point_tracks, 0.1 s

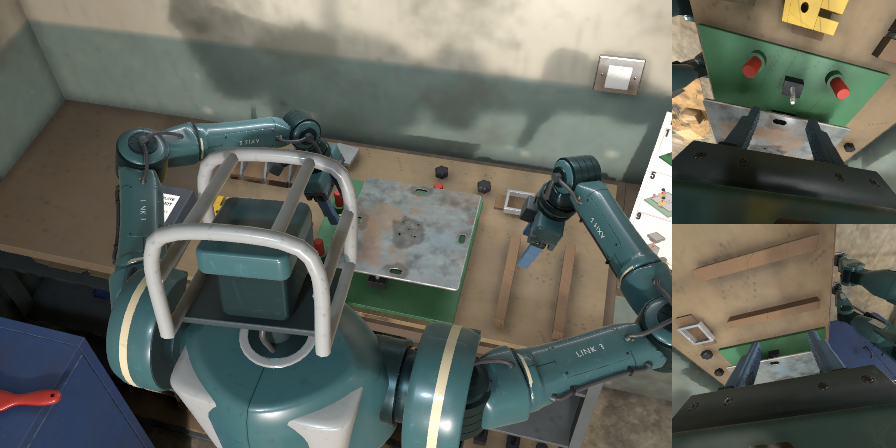R 352 41 1391, -18 58 80, -29 74 -60, 64. L 7 -37 1547, 35 67 65, 30 -74 60, 64. Base. Camera 1280, -9 -65 -76
0: (553.4, 206.4, 1.295)
1: (529.6, 227.9, 1.416)
2: (523.2, 262.8, 1.365)
10: (317.1, 162.2, 1.469)
11: (344.4, 190.1, 1.572)
12: (332.2, 220.0, 1.522)
base: (0.000, 0.000, 0.000)

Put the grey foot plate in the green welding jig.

0: (526.9, 198.4, 1.334)
1: (506.1, 220.0, 1.455)
2: (498.8, 253.6, 1.405)
10: (317.0, 162.2, 1.469)
11: (344.4, 190.1, 1.572)
12: (332.1, 220.0, 1.522)
